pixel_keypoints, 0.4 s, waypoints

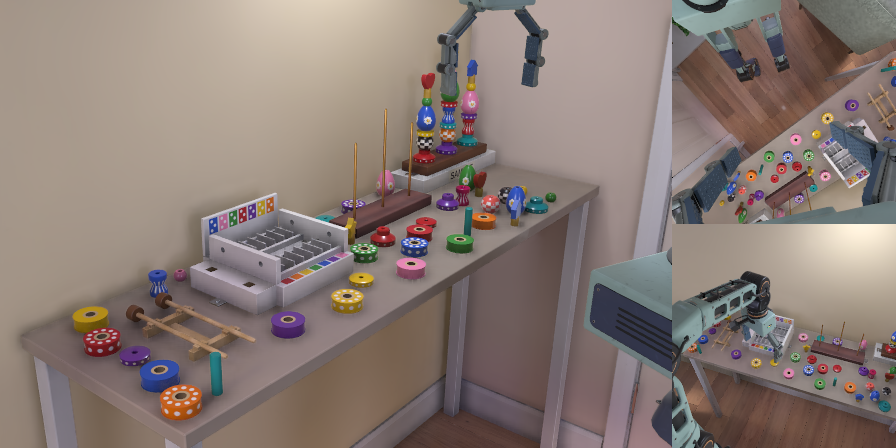R 228 -198 1152, -1 93 36, -88 16 -44, 138. Base. Camera 591, 1 -93 -36

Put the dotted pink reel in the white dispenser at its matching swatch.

R658174500692293500607307500 B520536500
